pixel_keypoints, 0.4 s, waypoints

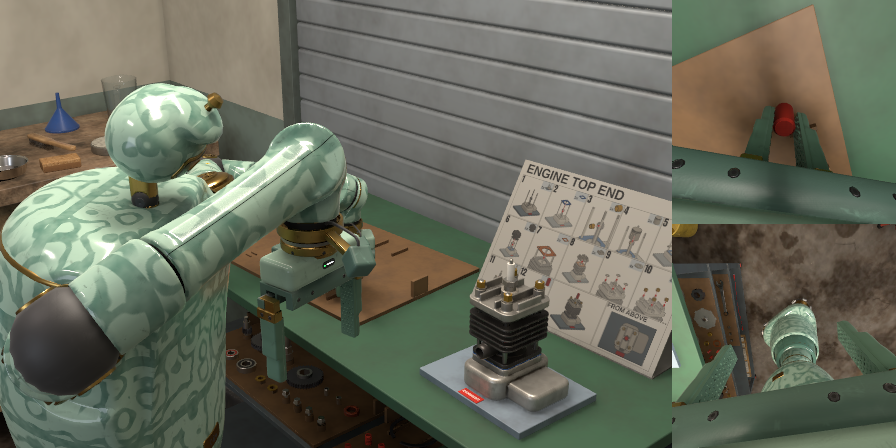R -23 134 963, 3 93 38, -65 30 -70, 110. L 23 133 1785, 3 93 38, -99 8 -11, 22. Base. Camera 833, -3 -93 -38

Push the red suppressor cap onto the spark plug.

R474531500 L508511499502593499518591499 B500500500
